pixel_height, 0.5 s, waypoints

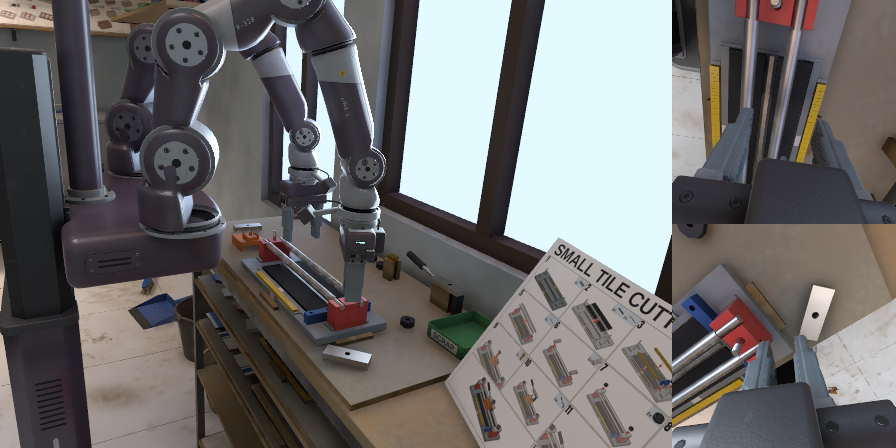R 52 373 789, 0 100 0, 8 0 -100, 22. L -55 369 1070, 1 100 0, 88 0 48, 58. Base. Camera 497, 2 30 95, 100 -6 0

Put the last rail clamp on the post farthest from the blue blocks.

R348333065499542499530 L277220115500505500536 B500500500
